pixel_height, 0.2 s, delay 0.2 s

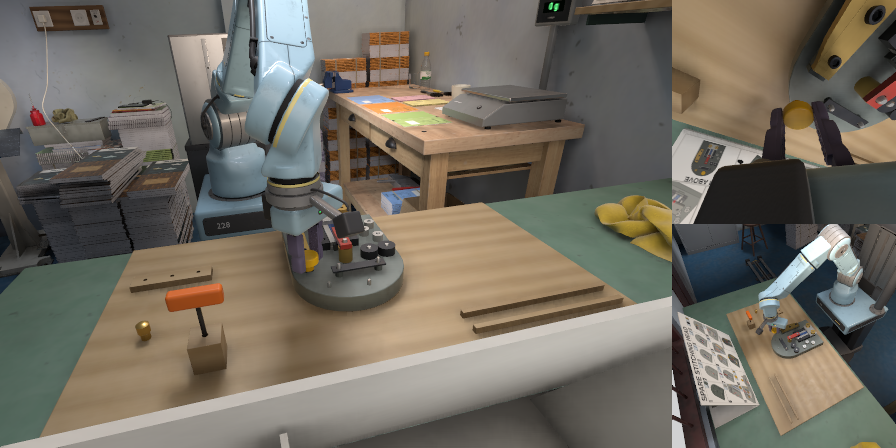R -57 263 426, 0 100 0, 55 0 84, 28. Camera 349, -2 44 90, 100 4 0

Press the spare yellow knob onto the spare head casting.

R358264077500526500472
